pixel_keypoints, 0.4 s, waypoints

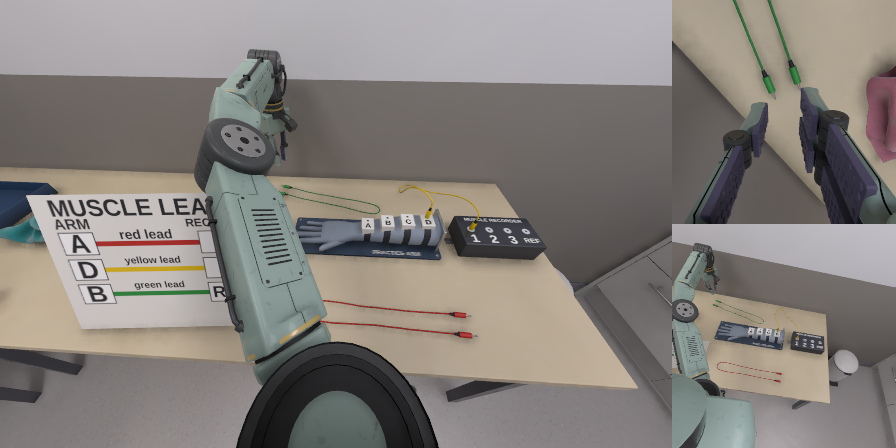R -183 -217 727, -5 67 74, -61 56 -55, 27. Base. Camera 531, 0 -68 -73

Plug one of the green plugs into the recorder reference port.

R435386581444428573438439570 B500500500
